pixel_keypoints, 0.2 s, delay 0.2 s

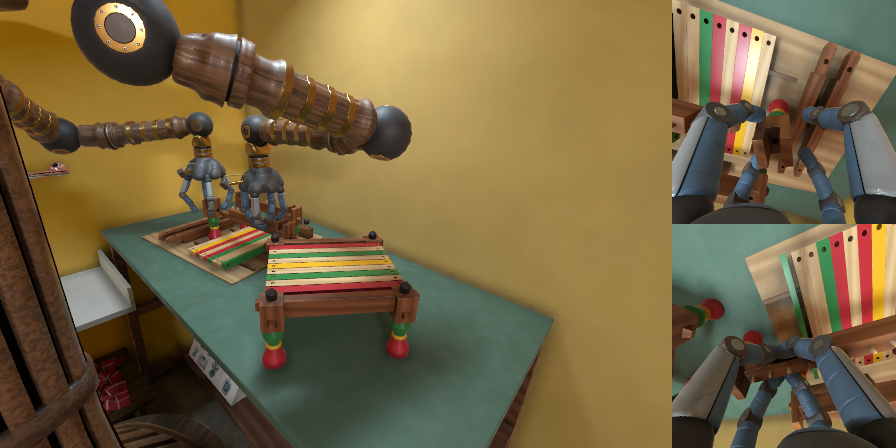R -220 -2 1023, 2 93 38, 16 -37 91, 18, tips 0 -21 175, 13 -15 171, -6 17 173, -19 10 174. L -455 -62 1174, -3 93 36, -89 14 -43, 77, tips 0 48 179, 48 0 179, 0 -49 179, -48 0 179. Base. Camera 517, 3 -93 -37

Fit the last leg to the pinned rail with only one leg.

R426441500428499506430495493t501521487i475514481m503470477r529488481 L370424501360475502385470500t500500500i500500500m500500500r500499500 B500500500
